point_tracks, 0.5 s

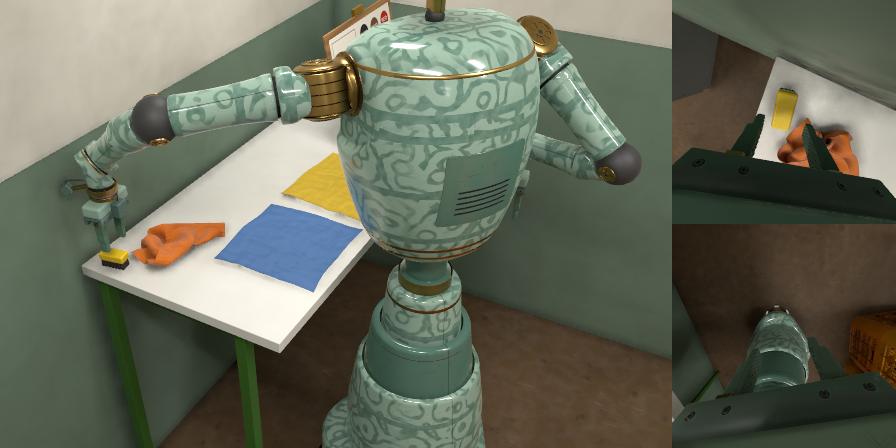R 422 -35 1874, 1 82 57, 92 22 -33, 64. L -520 36 1702, 0 82 57, 33 -54 78, 53. Base. Camera 1075, 0 -82 -57
0: (505.0, 169.2, 1.806)
1: (483.0, 205.9, 1.888)
2: (515.4, 213.0, 1.860)
10: (103.0, 194.9, 1.633)
11: (121.0, 229.7, 1.730)
12: (103.3, 247.1, 1.673)
base: (0.000, 0.000, 0.000)

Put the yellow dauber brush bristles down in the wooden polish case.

0: (505.1, 169.2, 1.806)
1: (483.0, 205.9, 1.888)
2: (515.4, 213.0, 1.860)
10: (103.5, 207.3, 1.652)
11: (120.3, 241.7, 1.747)
12: (105.0, 257.8, 1.695)
